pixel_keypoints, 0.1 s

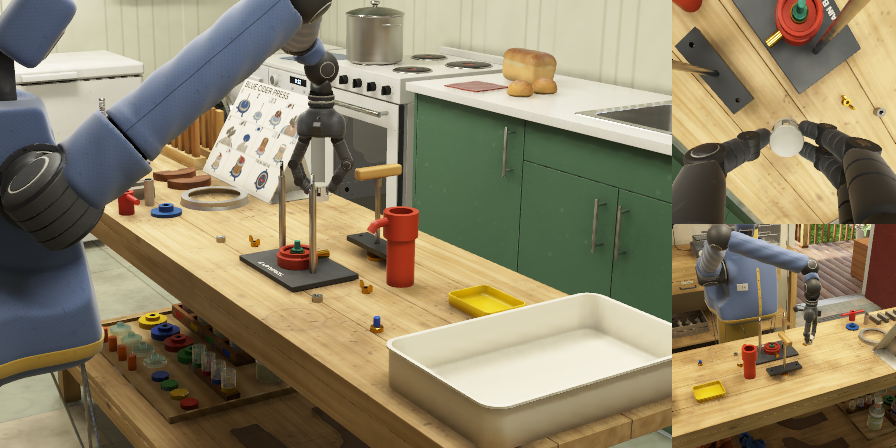R -35 -91 2415, -1 96 27, -99 -5 15, 34, tips 0 -28 176, 15 28 178, -15 30 178. Camera 742, 0 -96 -28

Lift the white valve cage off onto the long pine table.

R485398512494475513477474512t500505499i500496499m500495499
